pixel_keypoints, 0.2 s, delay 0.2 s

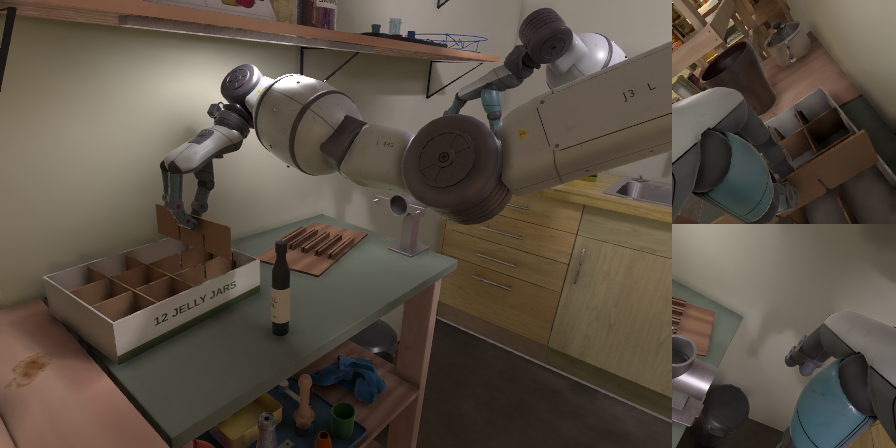R 317 -201 999, -5 94 34, -66 -29 69, 119, tips 21 -14 152, 30 130 154, 6 130 155. L -264 -13 770, -9 96 28, 57 -18 80, 0, tips 22 -49 153, 30 -67 154, 5 -67 154. Base. Camera 408, 5 -94 -34

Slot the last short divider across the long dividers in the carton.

R641292500 L351398508359496506347500501t501491497i500507497m500504498 B500500500
